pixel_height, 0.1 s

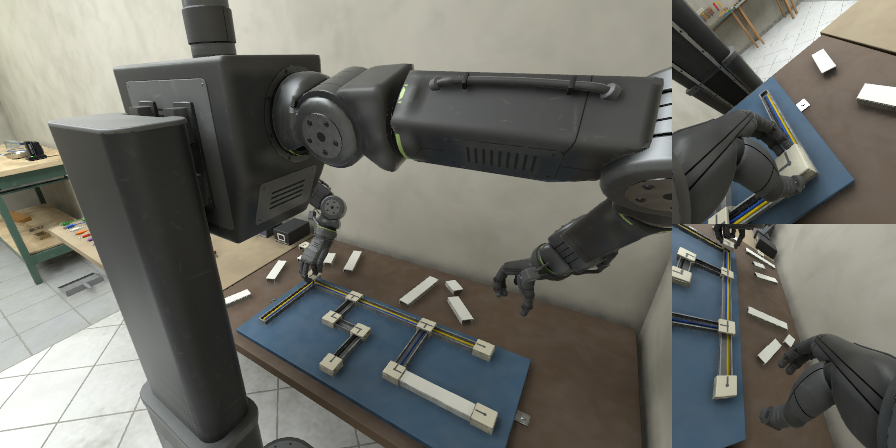R 327 440 555, 0 100 0, -23 0 97, 50, tips 13 8 104, 20 71 105, 5 71 106, -8 34 56, -18 33 50. L -96 537 837, -2 99 15, 59 -11 80, 31, tips 13 -16 104, 20 -59 105, 5 -60 105, -8 -35 47, -18 -35 43. Base. Camera 580, -2 42 91, 100 5 0

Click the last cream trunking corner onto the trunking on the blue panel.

R511300140500500500499t500500500i500500500m500501500r500500500l500500500 L311273041500500500485t502478494i499510497m499511496r500500500l500500500 B500500500
